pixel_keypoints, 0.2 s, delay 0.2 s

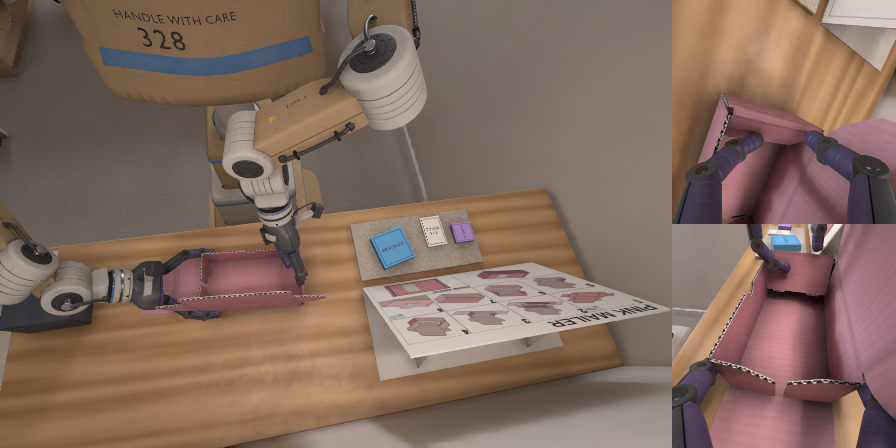R -263 123 704, 76 8 65, 22 90 -37, 117, tips 0 -67 146, 0 67 147. L -88 96 689, 11 74 66, 52 52 -67, 40, tips 0 29 146, 0 -28 147. Base. Camera 754, 7 -38 -92

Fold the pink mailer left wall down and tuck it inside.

R311590498372545496378630504t500501500i500499501 L444503501464583498450553504t500500500i500500499 B500500500
